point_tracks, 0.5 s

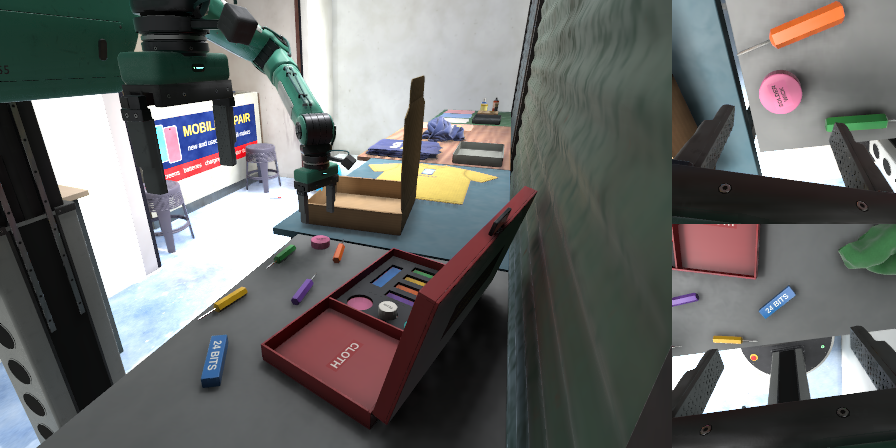R -162 -65 432, 1 92 40, -36 38 -85, 110. L -46 -29 946, 1 91 40, -66 31 -69, 83. Base. Camera 448, -1 -92 -40
0: (176.3, 52.6, 0.384)
1: (228.7, 154.3, 0.487)
2: (150.8, 182.4, 0.376)
10: (315.4, 165.6, 0.898)
11: (302.5, 217.9, 0.911)
12: (330.5, 206.1, 0.981)
base: (0.000, 0.000, 0.000)

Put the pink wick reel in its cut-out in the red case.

0: (176.2, 52.7, 0.384)
1: (228.8, 154.3, 0.487)
2: (150.9, 182.6, 0.376)
10: (313.6, 164.5, 0.908)
11: (300.7, 216.2, 0.922)
12: (328.7, 204.5, 0.992)
